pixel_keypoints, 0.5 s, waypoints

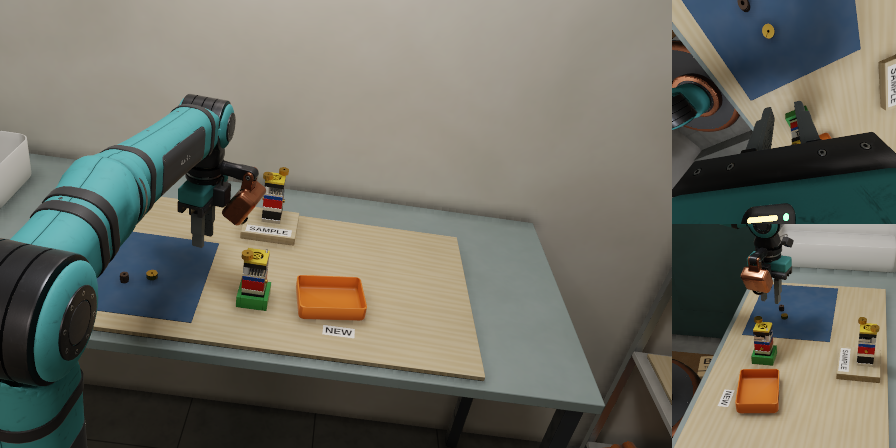R -244 20 1195, -13 84 53, 26 -49 83, 30. Camera 1652, 13 -84 -53

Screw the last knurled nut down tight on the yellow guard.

R333450529340542533327522522
